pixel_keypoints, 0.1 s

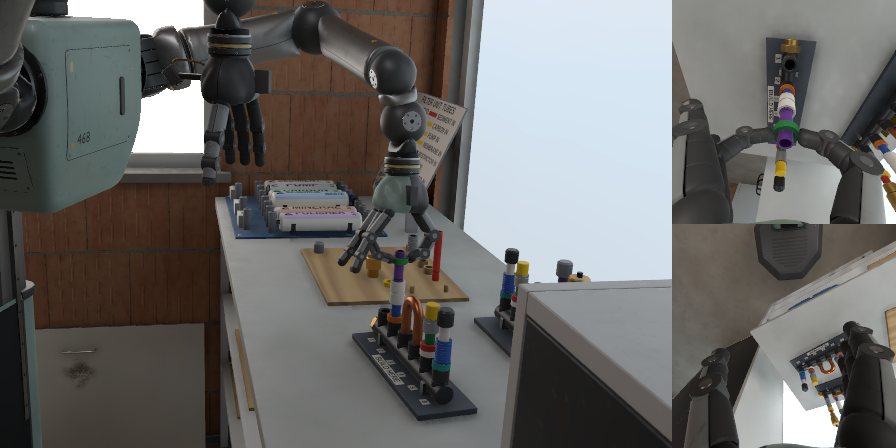R -149 -84 1074, -4 96 27, 20 -25 95, 126, tips 0 -75 145, 23 74 147, 0 74 147, -23 74 147. L 105 64 1290, -2 99 12, 95 -1 30, 23, tips 0 23 129, 23 -92 138, 0 -17 131, -23 -84 142. Base. Camera 573, 4 -96 -27

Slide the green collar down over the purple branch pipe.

R393278500 L563466504568571503554572506t500498499i500500500m500504498r500500500 B500500500
